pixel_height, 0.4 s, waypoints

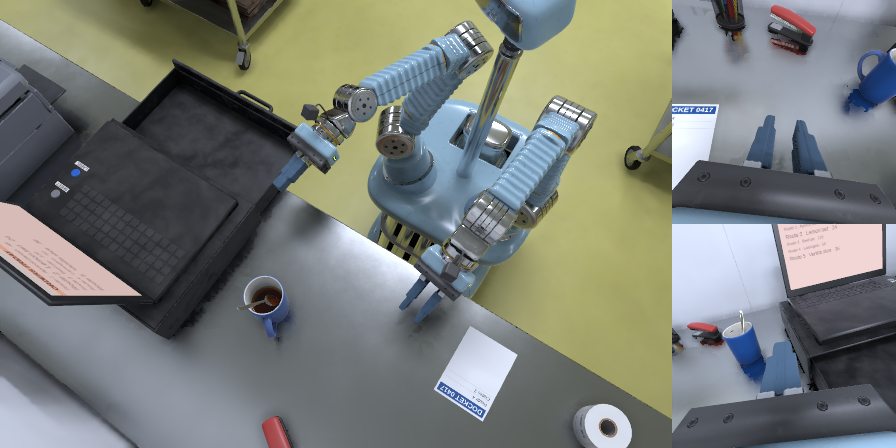R -147 894 476, -67 19 -71, -73 -1 69, 0. L 106 947 231, -55 62 -56, -71 0 70, 25. Camera 1037, -4 92 40, 100 4 0

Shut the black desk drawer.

R294121134522499479500 L412309089
